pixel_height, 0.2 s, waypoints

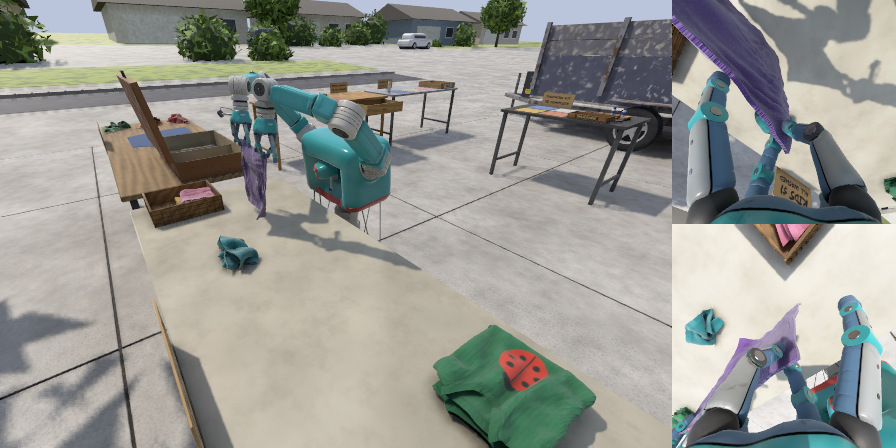R -385 339 1296, -7 99 -14, 81 14 56, 0, tips 0 -7 125, 76 0 122, 0 4 127, -75 0 122. L -251 330 1100, -11 99 -7, 80 13 59, 0, tips 0 6 124, 76 0 122, 0 -7 127, -75 0 122. Base. Camera 640, 0 49 87, 100 1 0

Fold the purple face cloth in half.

R241140306504500504500t500522486i500500500m500470480r500500501 L264155304499502500500t500482488i500500500m500531479r499500499 B500500500
